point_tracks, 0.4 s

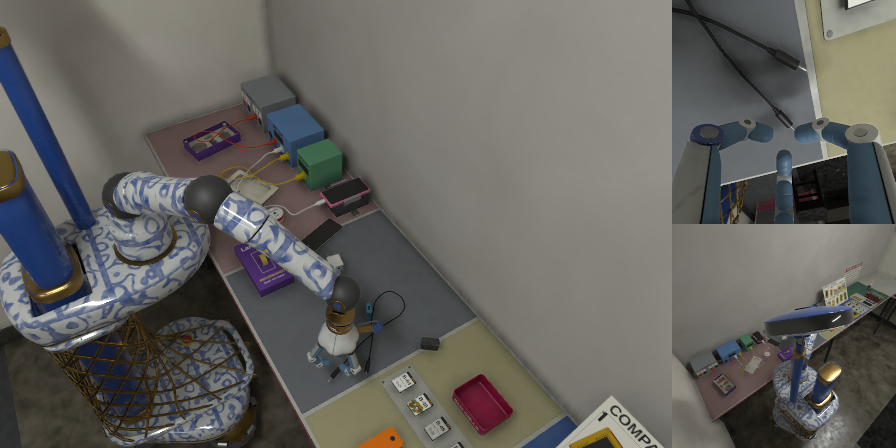R 0 327 1245, -5 74 67, -27 64 -72, 27, tips 0 -21 133, 18 10 132, -19 11 133. Base. Camera 1180, 0 -69 -73
0: (338.0, 331.3, 1.164)
1: (337.9, 353.7, 1.262)
2: (332.4, 370.1, 1.228)
3: (0.000, -0.021, 0.133)
4: (0.018, 0.010, 0.132)
5: (-0.019, 0.011, 0.133)
base: (0.000, 0.000, 0.000)

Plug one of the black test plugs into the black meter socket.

0: (339.6, 336.0, 1.201)
1: (339.4, 357.4, 1.299)
2: (334.5, 373.7, 1.265)
3: (0.000, -0.022, 0.133)
